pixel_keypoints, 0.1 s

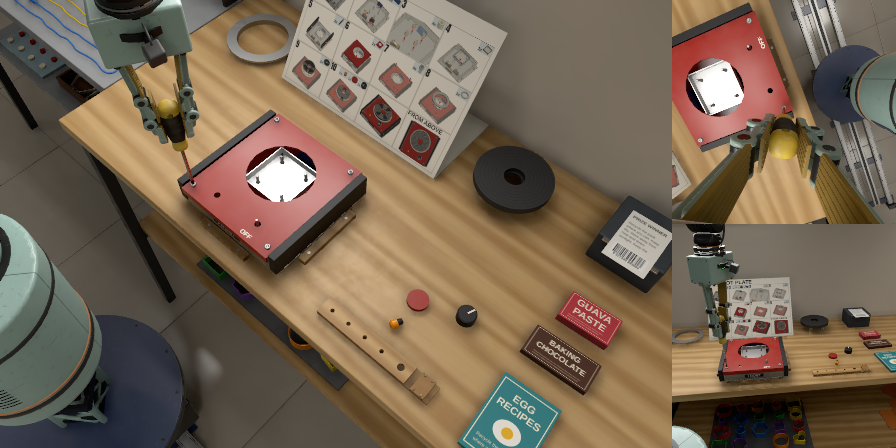R -261 -161 971, 0 54 84, -95 26 -17, 30. Base. Camera 947, 0 -55 -84

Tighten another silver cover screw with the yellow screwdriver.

R320266502351351497326349506 B500500500
